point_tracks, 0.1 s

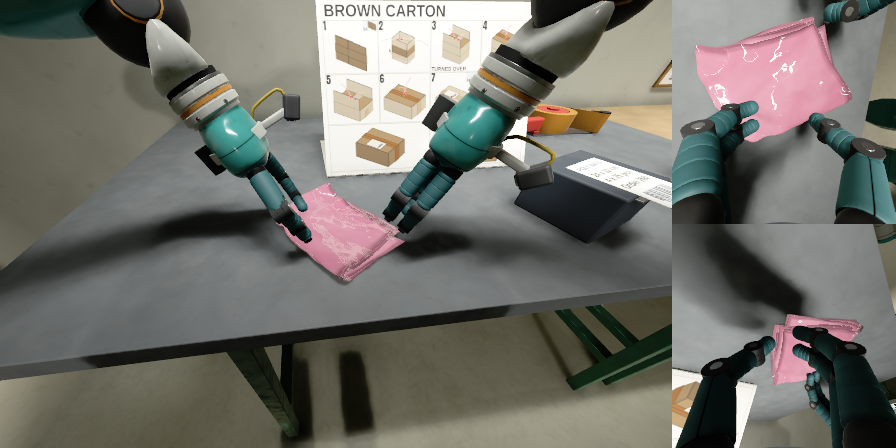R 93 -16 316, -35 64 68, -57 43 -70, 18, tips 0 -18 145, 12 17 146, -12 17 147. L -53 -8 322, 47 70 55, 29 46 -84, 56, tips 0 37 146, 12 -36 146, -12 -36 147. Base. Head -7 40. Camera 235, 0 -76 -65
0: (471.4, 129.0, 0.234)
1: (409.5, 205.7, 0.329)
2: (398.9, 217.0, 0.302)
3: (0.000, -0.018, 0.145)
4: (0.012, 0.017, 0.146)
5: (-0.012, 0.017, 0.147)
10: (234.8, 138.6, 0.257)
11: (300.9, 230.5, 0.291)
12: (292.2, 205.9, 0.354)
13: (0.000, 0.037, 0.146)
14: (0.012, -0.036, 0.146)
15: (-0.012, -0.036, 0.147)
base: (0.000, 0.000, 0.000)
head: (-0.124, 0.705)

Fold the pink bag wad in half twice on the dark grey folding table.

0: (466.1, 130.9, 0.239)
1: (405.6, 208.1, 0.330)
2: (398.4, 219.1, 0.305)
3: (0.000, -0.016, 0.145)
4: (0.012, 0.015, 0.146)
5: (-0.012, 0.014, 0.146)
10: (235.1, 139.2, 0.258)
11: (301.1, 231.1, 0.291)
12: (292.3, 206.2, 0.355)
15: (-0.012, -0.038, 0.147)
head: (-0.122, 0.703)
